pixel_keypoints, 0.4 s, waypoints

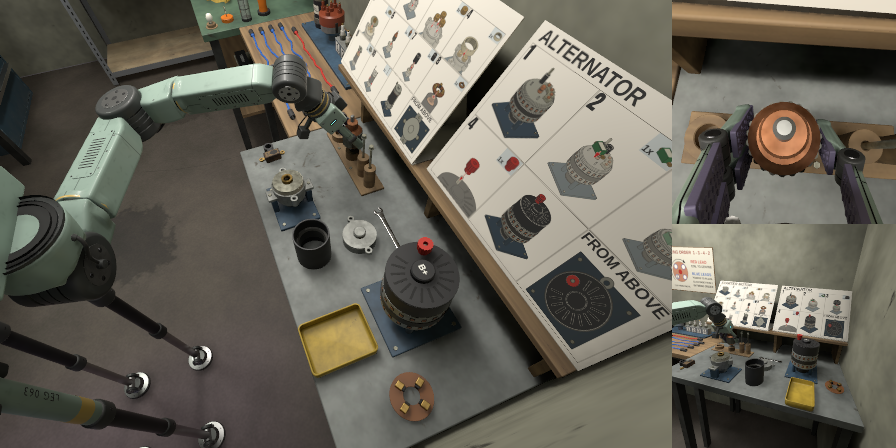R 42 -227 883, 55 25 80, 43 74 -53, 51. Base. Camera 679, -4 -57 -82

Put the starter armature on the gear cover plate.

R474300393498332405510353410 B500500500
